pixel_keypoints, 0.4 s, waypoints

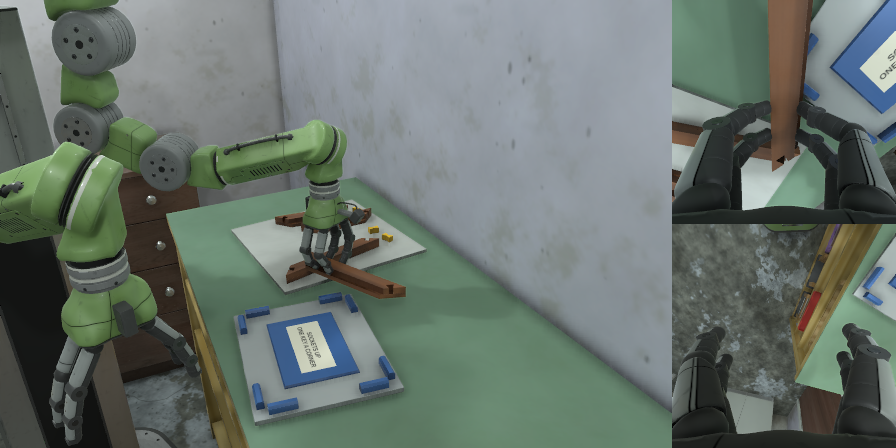R -240 194 680, 5 91 42, 73 -32 61, 126, tips 18 -74 147, 18 74 147, -18 74 147, -18 -74 147. L -14 78 1204, 5 91 42, -64 35 -68, 24, tips 18 20 146, 18 -20 146, -18 -20 146, -18 20 146. Base. Camera 653, -5 -91 -42

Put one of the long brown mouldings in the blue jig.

R273616500232795500349703500 L504504423500591434513585419t500480491i500528487m500528487r500473488 B500500500
